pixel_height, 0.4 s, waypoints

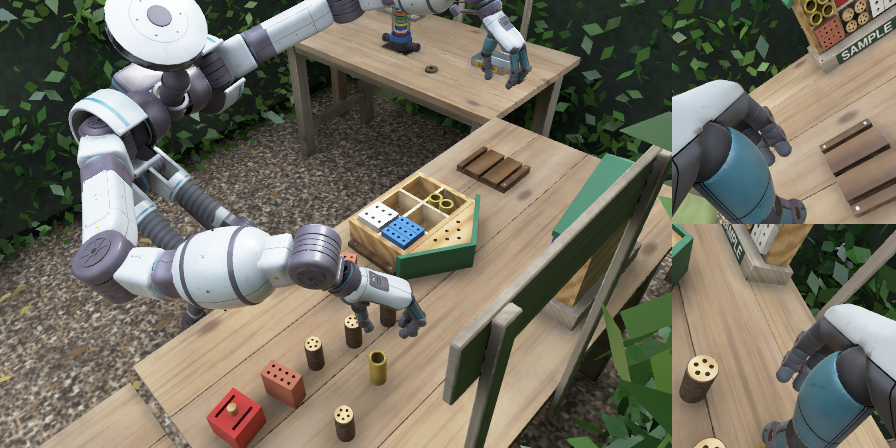R 39 823 596, 0 100 1, 100 0 -2, 47, tips 21 24 153, 30 91 155, 5 91 154. L 409 697 1321, 1 100 0, -68 0 73, 51, tips 21 -23 153, 30 -94 155, 6 -93 154. Camera 940, -5 68 73, 100 7 0

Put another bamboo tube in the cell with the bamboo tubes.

R376345111499502500501t500499500i500500500m500500500 L499077244t500500500i500500500m500500500
